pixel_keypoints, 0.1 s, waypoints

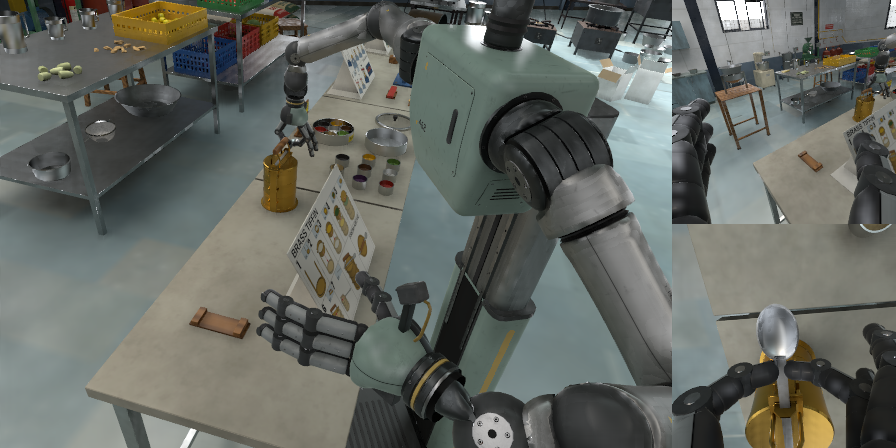R -150 -271 1568, -11 80 59, 96 23 -15, 4, tips 0 -14 130, 23 78 145, 0 8 131, -23 77 145. L -15 88 538, -67 -43 60, 72 -18 67, 126, tips 0 76 145, 23 -74 147, 0 -74 147, -23 -74 147. Base. Camera 888, 9 -80 -59

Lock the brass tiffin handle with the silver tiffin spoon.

R457334497454381497457384498t500508495i500500500m500487492r500501500 L562699501527583501436637501 B500500501
